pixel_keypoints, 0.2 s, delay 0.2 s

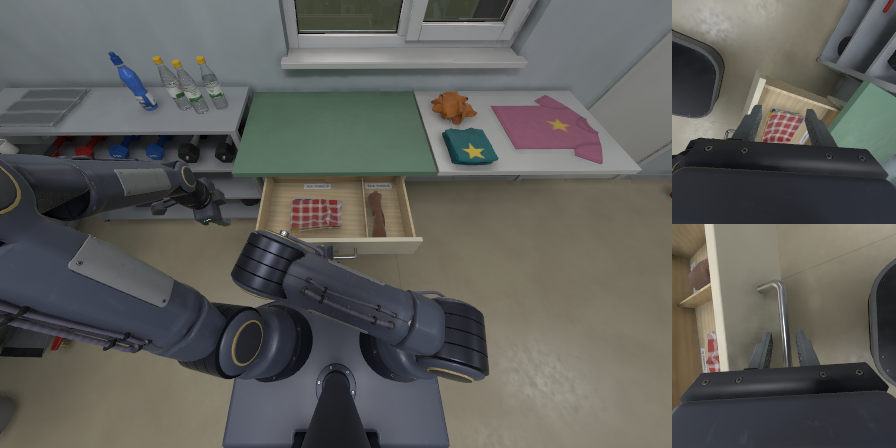R -1 128 861, 42 -3 91, 0 100 4, 32. L -340 -34 674, 0 25 97, -34 -91 23, 60. Base. Head 0 60. Camera 1481, 0 -50 -87

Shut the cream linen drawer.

R485557502499540503499556502
